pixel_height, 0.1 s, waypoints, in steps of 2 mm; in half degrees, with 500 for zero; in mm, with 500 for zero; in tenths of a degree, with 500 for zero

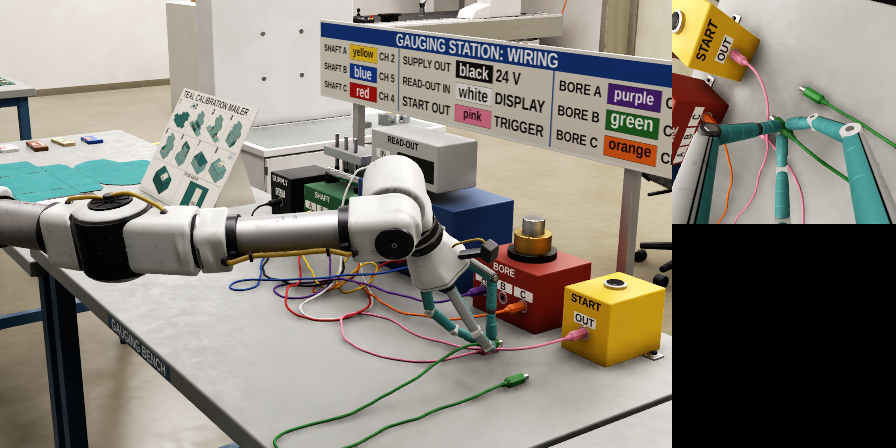R 209 546 1264, 48 82 31, -69 57 -45, 9, tips 0 -10 197, 10 3 198, -11 3 198. Base. Camera 1447, 0 28 96, 100 1 0

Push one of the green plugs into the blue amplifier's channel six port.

R484339451500500500491t500505498i481496493m518495493 B500500500
